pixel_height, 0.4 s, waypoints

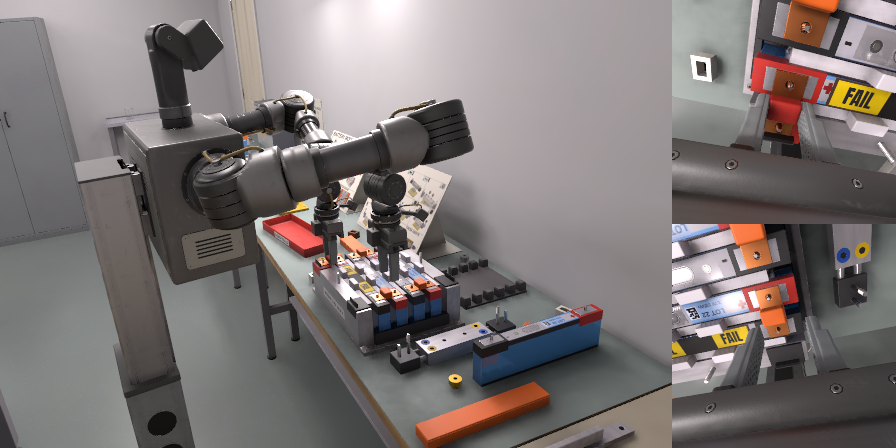R 83 557 1117, 0 100 0, 37 -1 -93, 44. L -61 614 1345, 0 100 0, 37 0 -93, 30. Base. Camera 726, -3 36 93, 100 8 0

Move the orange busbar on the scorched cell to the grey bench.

R384286122500500500500 L330256111500500500485 B500500500
